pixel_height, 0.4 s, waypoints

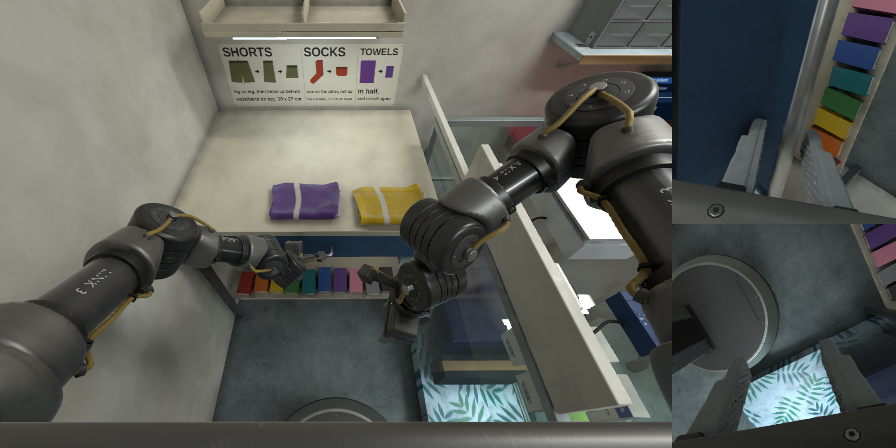R 104 577 200, -17 98 4, 26 0 97, 58. L -124 785 493, 0 74 67, 0 67 -74, 30. Base. Head 0 52. Camera 832, 0 78 62, 100 0 0

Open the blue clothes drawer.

R386321255 L297254046500500500470 B500500500
